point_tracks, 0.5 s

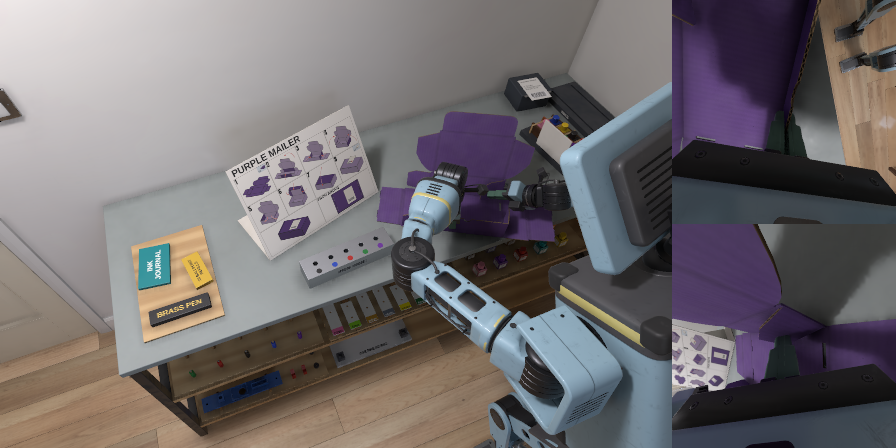R 486 -91 1464, -59 -7 80, 73 36 57, 0. L 347 -1 1403, 21 59 78, -17 81 -57, 2. Base. Camera 1184, -4 -59 -81
0: (526.7, 194.8, 1.368)
1: (489.5, 192.5, 1.459)
2: (493.0, 195.0, 1.470)
10: (450.8, 197.1, 1.309)
11: (451.3, 225.6, 1.396)
12: (451.5, 219.6, 1.409)
base: (0.000, 0.000, 0.000)

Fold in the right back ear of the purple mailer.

0: (548.3, 207.2, 1.336)
1: (509.7, 201.4, 1.427)
2: (513.0, 204.2, 1.438)
10: (450.6, 197.8, 1.313)
11: (451.1, 226.0, 1.400)
12: (451.2, 220.6, 1.412)
